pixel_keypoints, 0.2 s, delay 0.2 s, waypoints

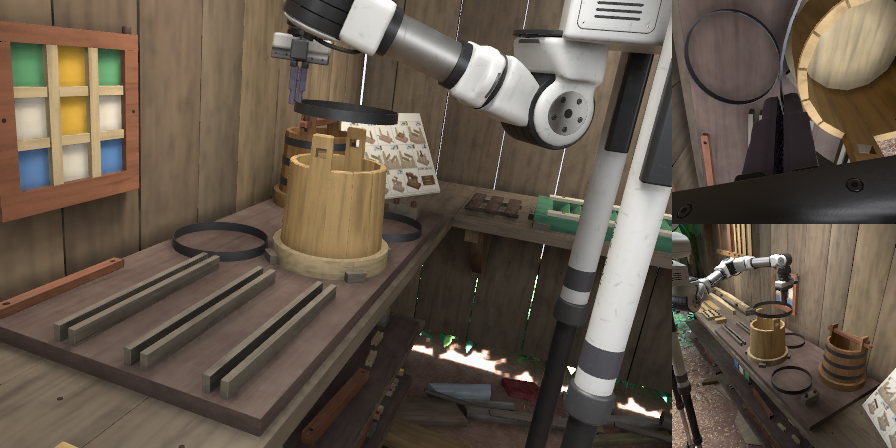R -82 -254 1113, -14 95 29, 99 15 -1, 3. Base. Camera 430, 10 -95 -29

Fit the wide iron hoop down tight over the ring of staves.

R466226497456317499464319497 B501500500
